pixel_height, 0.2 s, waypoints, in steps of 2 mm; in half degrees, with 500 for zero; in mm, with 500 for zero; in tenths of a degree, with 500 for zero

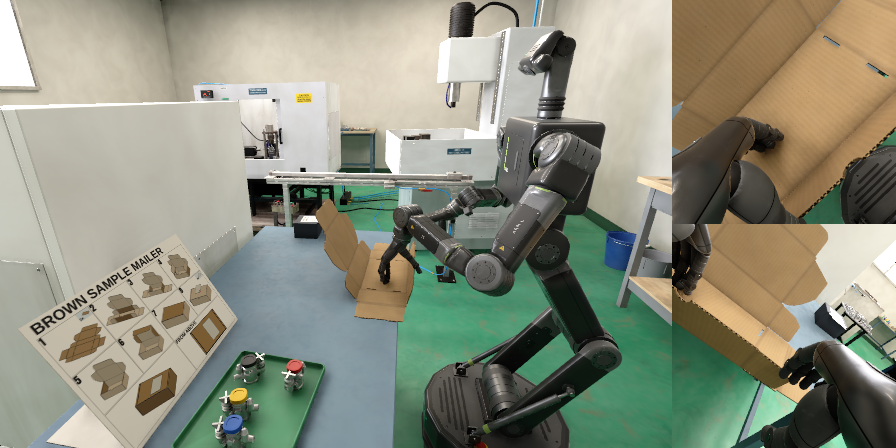R 349 531 1255, -21 98 3, -96 -21 18, 57, tips 15 11 124, 21 82 125, 4 84 125, -12 84 122, -28 85 109. L 213 569 1045, 41 91 -11, 82 -42 -38, 96, tips 15 11 123, 21 -106 124, 4 -104 124, -13 -106 122, -28 -104 102. Base. Camera 1409, -1 34 94, 100 2 0

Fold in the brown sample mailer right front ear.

R424247419501501501500t500500500i500500500m500500500r500501500l500501500 L402277414499501496500t501497500i500500500m502472493r500500500l500500500 B501500500
